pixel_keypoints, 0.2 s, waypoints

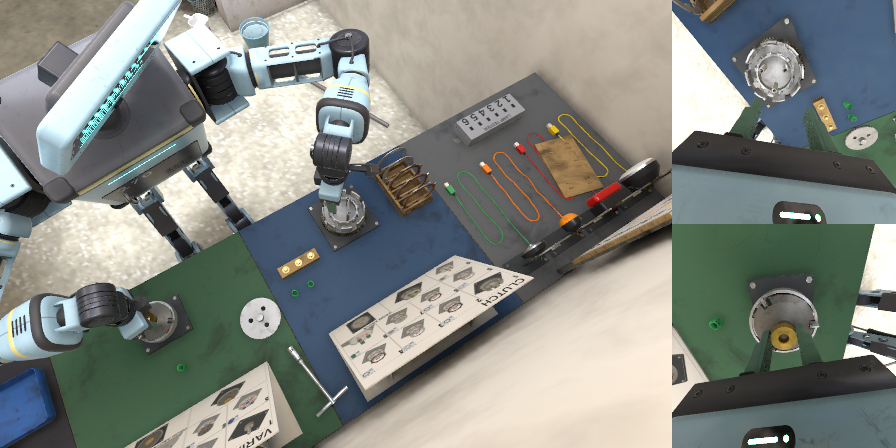R -468 237 945, 1 37 93, -63 -72 29, 33. L -2 -69 966, 2 37 93, -21 91 -36, 58. Base. Camera 1053, -1 -37 -93

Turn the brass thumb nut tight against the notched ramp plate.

R287629500312647504311635495 L497424500 B500500500
